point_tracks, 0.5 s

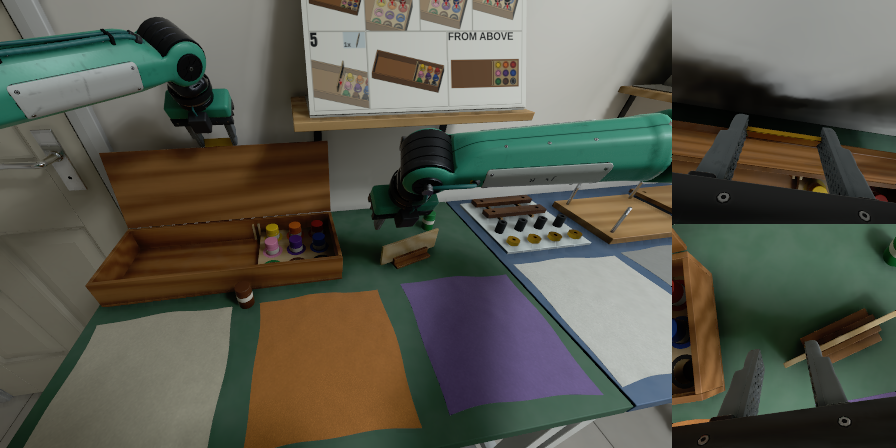R 111 -3 574, -8 40 91, 99 -9 13, 36. L -265 -189 605, -9 33 94, 99 -9 12, 60. Base. Head -12 36. Camera 463, 0 -81 -59
0: (405.3, 193.0, 0.465)
1: (374.6, 222.6, 0.571)
2: (399.8, 220.3, 0.578)
10: (195.0, 97.2, 0.492)
11: (235.0, 137.5, 0.610)
12: (197.8, 139.3, 0.600)
base: (0.000, 0.000, 0.000)
head: (-0.208, 0.627)

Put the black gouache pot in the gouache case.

0: (405.2, 193.1, 0.465)
1: (374.5, 222.6, 0.571)
2: (399.8, 220.2, 0.578)
10: (188.6, 100.2, 0.461)
11: (231.6, 140.2, 0.579)
12: (193.8, 142.3, 0.570)
head: (-0.206, 0.628)
